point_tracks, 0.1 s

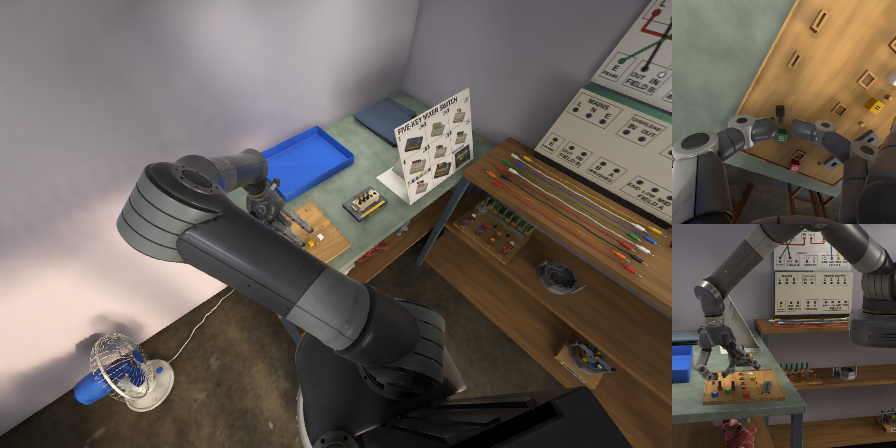R -215 15 934, 7 59 81, 92 27 -28, 13, tips 0 -19 157, 30 125 157, 0 17 160, -30 125 157. Camera 830, 0 -57 -82
0: (263.6, 205.1, 0.837)
1: (269.3, 226.0, 0.939)
2: (277.3, 228.6, 0.930)
3: (0.000, -0.019, 0.157)
4: (0.030, 0.125, 0.157)
5: (0.000, 0.017, 0.160)
6: (-0.030, 0.125, 0.157)

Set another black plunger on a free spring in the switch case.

0: (264.1, 206.5, 0.843)
1: (269.7, 227.2, 0.944)
2: (277.9, 229.5, 0.935)
3: (0.000, -0.019, 0.158)
